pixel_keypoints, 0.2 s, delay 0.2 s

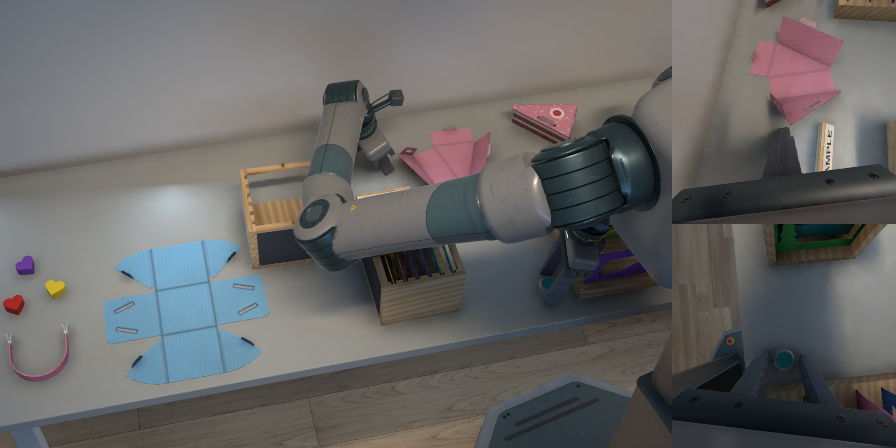R 400 112 1982, -20 59 78, 3 -79 61, 54. L 103 -116 2152, 33 43 84, 47 70 -53, 0. Base. Camera 1658, 0 -61 -79

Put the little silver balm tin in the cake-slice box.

R735532500711602505710573496 L532371500 B500500500
